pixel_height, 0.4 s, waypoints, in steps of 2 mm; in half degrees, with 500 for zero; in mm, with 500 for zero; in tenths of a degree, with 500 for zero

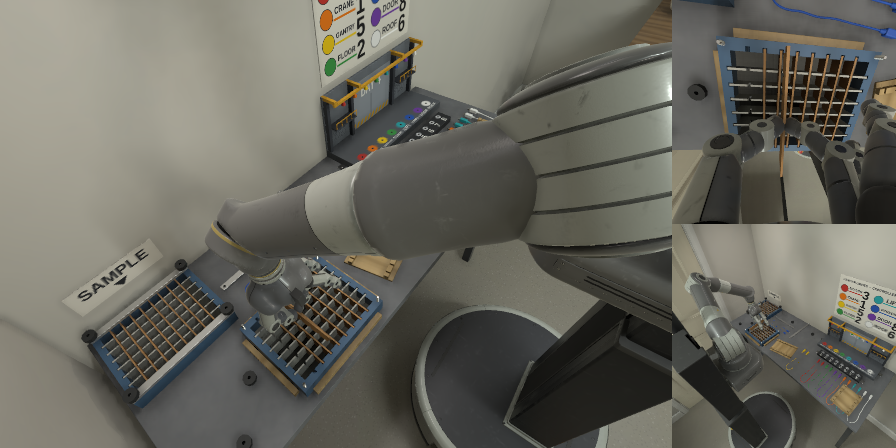R -131 646 322, 7 99 8, 63 -11 77, 0, tips 0 -11 175, 30 100 175, 0 9 177, -30 95 177. Base. Camera 1556, -6 77 64, 100 7 0

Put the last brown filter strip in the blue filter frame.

R279334441499503501500t500513494i500500500m500480490r500500500
